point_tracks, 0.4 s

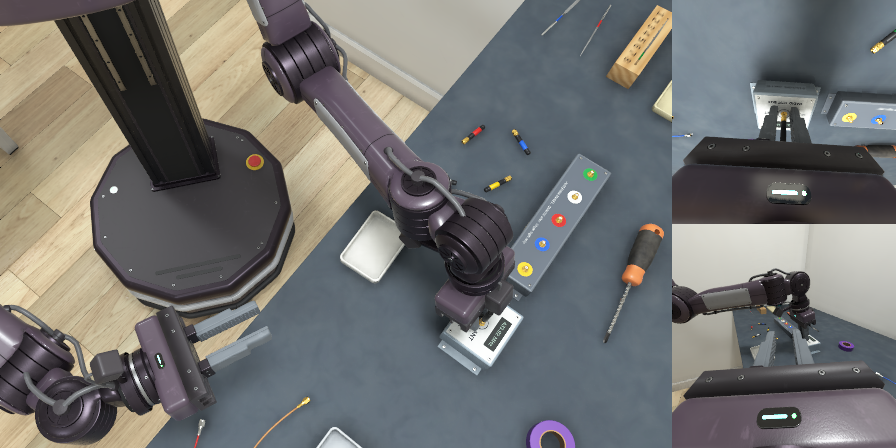R -93 114 684, 89 -42 19, 46 76 -46, 24. L 195 126 834, 21 54 82, 63 -71 31, 17. Camera 869, 0 -40 -92
0: (154.0, 372.0, 0.662)
1: (245.9, 306.8, 0.694)
2: (261.2, 339.2, 0.674)
10: (473.9, 272.6, 0.736)
11: (483.3, 303.4, 0.840)
12: (468.2, 323.7, 0.828)

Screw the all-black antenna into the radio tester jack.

0: (154.2, 372.4, 0.662)
1: (246.0, 307.2, 0.694)
2: (261.3, 339.6, 0.674)
10: (469.9, 301.6, 0.722)
11: (470.7, 306.5, 0.839)
12: (479.3, 332.2, 0.824)
